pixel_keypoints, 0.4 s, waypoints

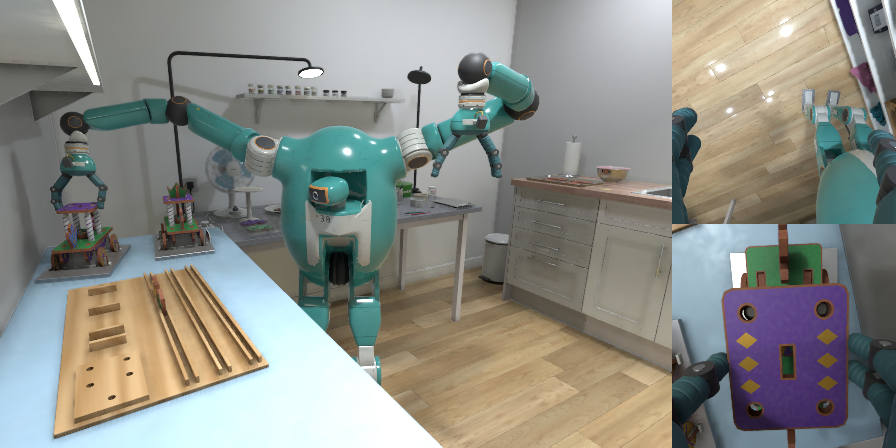R -747 -55 1157, 5 100 4, -96 6 -27, 87, tips 0 -50 145, 12 55 147, -12 55 146. L 317 -128 962, 0 97 25, -100 -1 2, 126, tips 0 75 145, 12 -74 147, -12 -74 147. Base. Camera 414, 0 -97 -25

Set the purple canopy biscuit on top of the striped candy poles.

R244414503265474501228477504t500506500i500497500m500494500 L632344500 B500500500
